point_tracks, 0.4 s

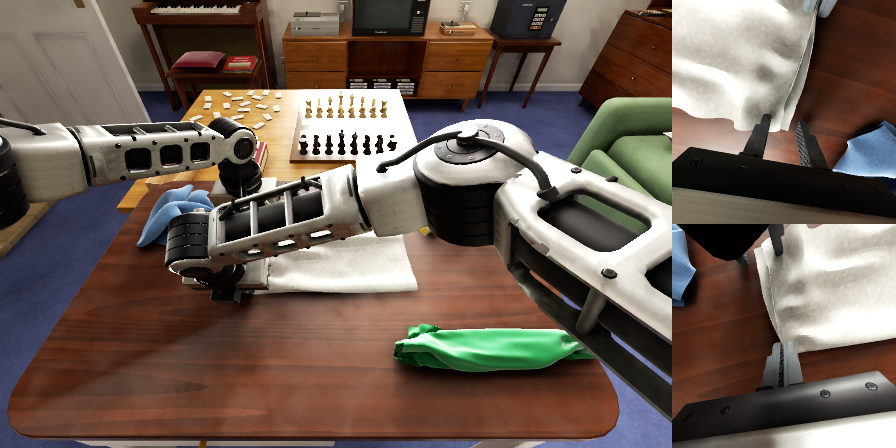R -156 109 535, 0 41 91, 100 0 0, 2. L -160 17 626, 2 70 71, -100 4 -1, 35. Base. Head 0 46. Camera 1275, 0 -70 -72
0: (223.0, 265.8, 0.425)
1: (239.5, 285.2, 0.535)
2: (252.3, 285.2, 0.535)
10: (243.2, 185.1, 0.541)
11: (243.5, 231.8, 0.626)
12: (270.3, 230.8, 0.627)
base: (0.000, 0.000, 0.000)
head: (0.000, 0.799)

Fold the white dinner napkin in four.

0: (223.5, 267.0, 0.427)
1: (239.0, 286.3, 0.537)
2: (253.1, 286.3, 0.537)
10: (238.7, 184.0, 0.539)
11: (242.0, 231.3, 0.625)
12: (268.7, 229.5, 0.624)
